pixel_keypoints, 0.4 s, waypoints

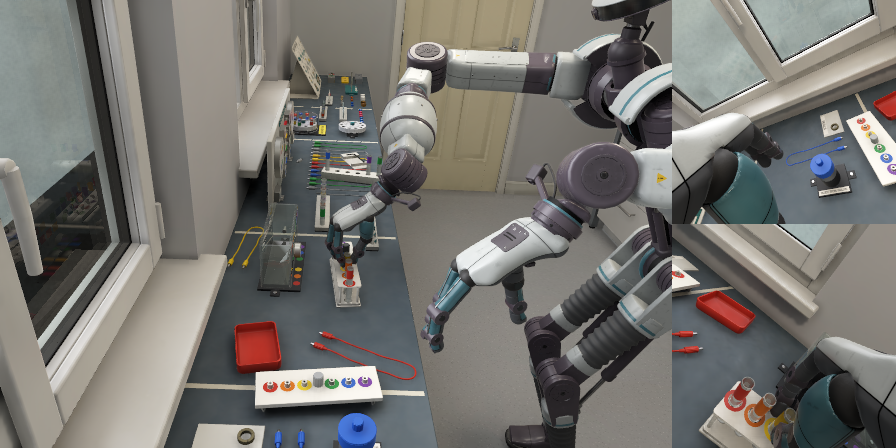R 29 82 1287, -10 88 47, -98 1 -21, 5, tips 21 44 153, 33 71 154, 9 68 154. L 199 140 741, -4 88 47, 94 -13 32, 119, tips 22 14 152, 30 -130 154, 6 -130 154. Base. Camera 777, 4 -88 -48

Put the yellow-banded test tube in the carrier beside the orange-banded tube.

R516485499517548501504549500t500498500i500501500m500501500 L654538500 B500500500
